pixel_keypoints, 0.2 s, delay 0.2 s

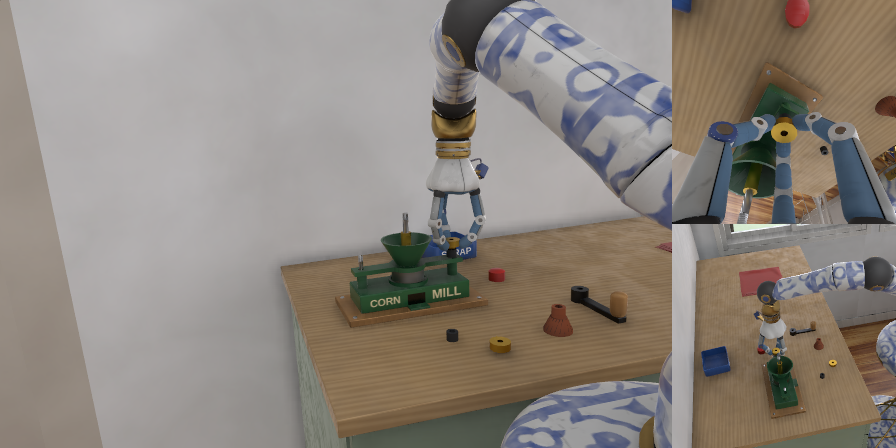R 208 29 923, 3 97 22, 21 21 -95, 23, tips 0 -19 146, 17 10 146, -17 9 147. Base. Camera 369, -8 -97 -23

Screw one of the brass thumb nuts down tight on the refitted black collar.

R616422498606516500623526498t500499500i501500500m499501500 B500500500
